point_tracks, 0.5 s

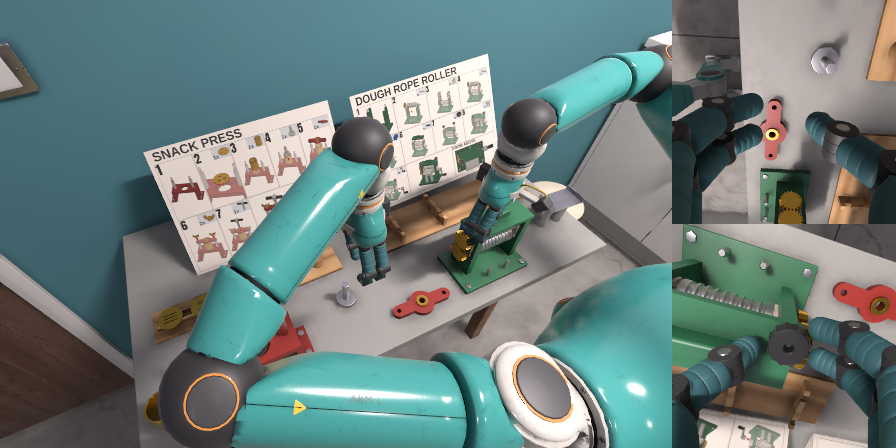R 291 5 716, 4 65 76, -72 55 -43, 31, tips 0 -24 146, 12 24 147, -12 24 147. L 43 65 610, 5 66 75, -41 -67 62, 28, tips 0 23 145, 12 -22 147, -12 -22 147. Base. Camera 726, -5 -65 -75
0: (503.1, 180.1, 0.625)
1: (491.1, 218.4, 0.727)
2: (476.9, 232.8, 0.705)
3: (0.000, -0.024, 0.146)
4: (0.012, 0.024, 0.147)
5: (-0.012, 0.024, 0.147)
10: (361.0, 212.7, 0.520)
11: (354.4, 251.8, 0.625)
12: (367.5, 272.9, 0.595)
13: (0.000, 0.023, 0.145)
14: (0.012, -0.022, 0.147)
15: (-0.012, -0.022, 0.147)
base: (0.000, 0.000, 0.000)

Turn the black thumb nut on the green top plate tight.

0: (501.9, 180.4, 0.626)
1: (474.9, 216.4, 0.733)
2: (490.9, 235.0, 0.701)
10: (361.0, 212.4, 0.521)
11: (354.4, 251.5, 0.625)
12: (367.6, 272.7, 0.595)
13: (0.000, 0.024, 0.145)
